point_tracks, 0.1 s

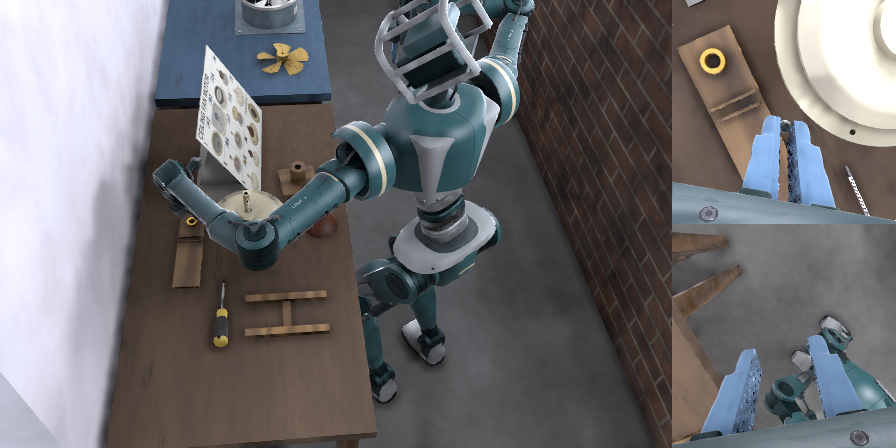R 204 -513 1932, -4 65 76, 100 7 0, 36. L -354 -20 1613, 12 43 90, 84 44 -32, 8. Base. Camera 1371, 3 -64 -76
0: (405.5, 23.5, 1.841)
1: (391.6, 57.3, 1.932)
2: (409.6, 58.5, 1.932)
10: (182.4, 193.4, 1.505)
11: (202.5, 217.4, 1.608)
12: (194.2, 212.8, 1.617)
base: (0.000, 0.000, 0.000)

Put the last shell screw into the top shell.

0: (405.5, 23.5, 1.841)
1: (391.6, 57.3, 1.933)
2: (409.6, 58.5, 1.932)
10: (193.6, 202.0, 1.489)
11: (213.0, 225.7, 1.592)
12: (207.4, 222.0, 1.599)
base: (0.000, 0.000, -0.001)
